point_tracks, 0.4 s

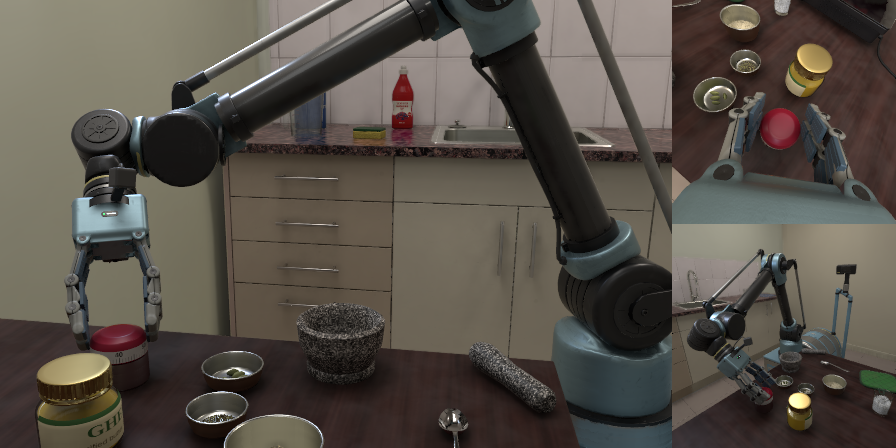R -246 110 721, 22 83 -51, -96 8 -28, 60. Camera 1159, 0 -97 -25
0: (111.2, 231.2, 0.782)
1: (152.7, 316.9, 0.732)
2: (77.3, 325.7, 0.710)

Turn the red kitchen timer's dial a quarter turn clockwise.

0: (130.9, 239.7, 0.785)
1: (147.0, 331.5, 0.722)
2: (81.7, 332.2, 0.721)
